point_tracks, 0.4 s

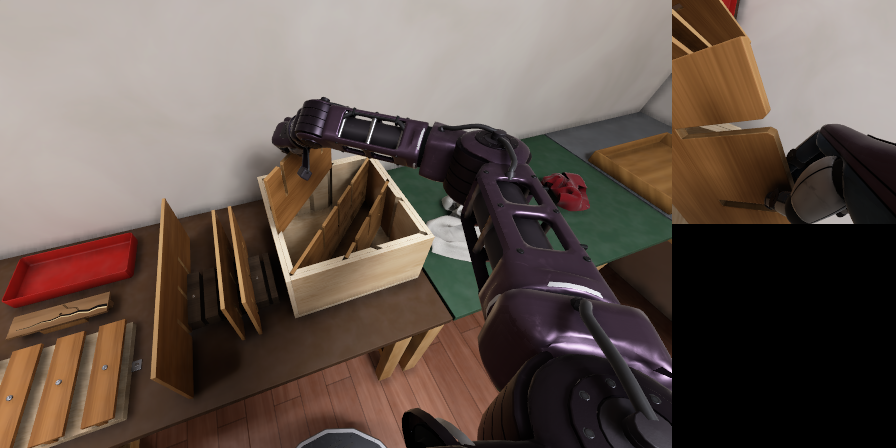R -92 -167 671, 18 11 98, -91 -35 21, 3, tips 13 30 104, 21 44 106, 5 45 105, -8 34 51, -17 32 46. Base. Head -24 49. Camera 744, 0 -65 -76
0: (275.7, 128.6, 0.554)
1: (299.7, 152.4, 0.669)
2: (291.0, 149.5, 0.674)
3: (0.013, 0.030, 0.104)
4: (0.021, 0.044, 0.106)
5: (0.005, 0.045, 0.105)
6: (-0.008, 0.034, 0.051)
7: (-0.017, 0.032, 0.046)
base: (0.000, 0.000, 0.000)
head: (-0.419, 0.856)

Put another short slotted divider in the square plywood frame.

0: (279.4, 137.3, 0.573)
1: (301.2, 159.8, 0.688)
2: (293.8, 157.3, 0.692)
3: (0.018, 0.065, 0.084)
4: (0.014, 0.024, 0.096)
5: (0.004, 0.029, 0.095)
6: (-0.009, 0.034, 0.051)
head: (-0.417, 0.855)
